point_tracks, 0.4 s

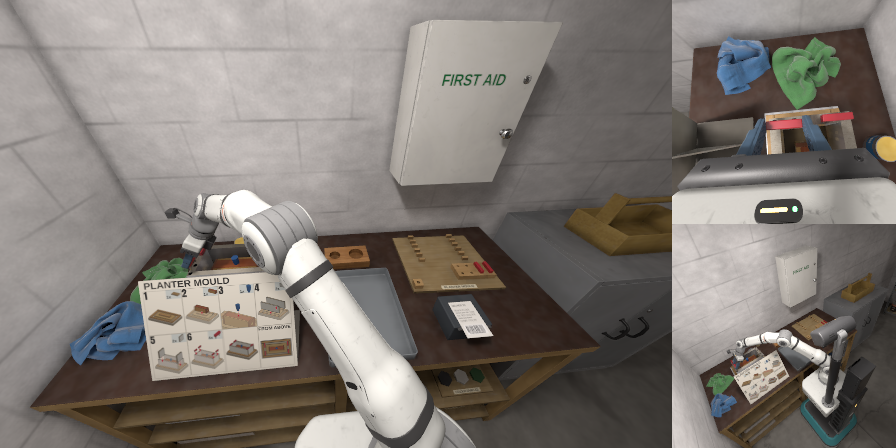R -471 109 725, -55 69 46, -7 -59 80, 51. Base. Head -5 36. Camera 704, 0 -81 -59
0: (199.7, 231.6, 0.670)
1: (184.3, 264.8, 0.697)
2: (194.3, 249.1, 0.754)
base: (0.000, 0.000, 0.000)
head: (-0.086, 0.627)

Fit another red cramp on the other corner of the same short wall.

0: (197.6, 231.6, 0.670)
1: (182.9, 263.9, 0.700)
2: (191.4, 250.3, 0.749)
